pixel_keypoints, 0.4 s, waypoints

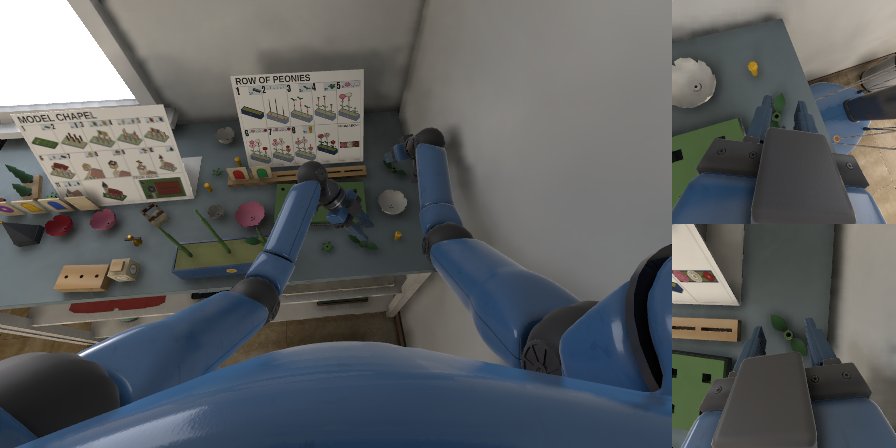R 208 -232 973, -17 -8 98, 96 -26 15, 57. L 82 18 807, 63 60 50, -40 80 -45, 34. Base. Camera 817, 0 -49 -87

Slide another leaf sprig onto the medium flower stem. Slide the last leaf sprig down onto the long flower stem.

R570410559547419555567413551 L500492600523537589528515587 B500500500
